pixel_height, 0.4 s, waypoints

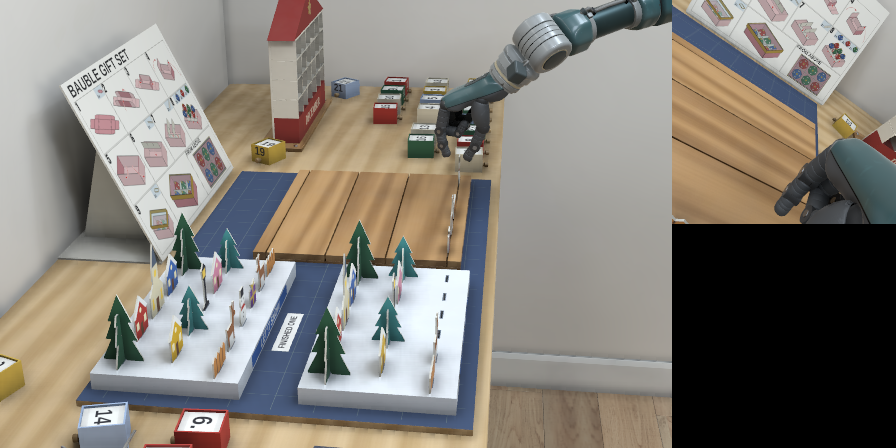R 186 548 1581, -11 99 2, -94 -11 32, 10, tips 15 29 124, 15 64 126, 6 44 74, -10 40 66, -21 39 60. Base. Camera 654, -1 39 92, 100 2 0

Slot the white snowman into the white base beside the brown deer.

R459142096500500500500i499499500m500500500r500500499l500500500
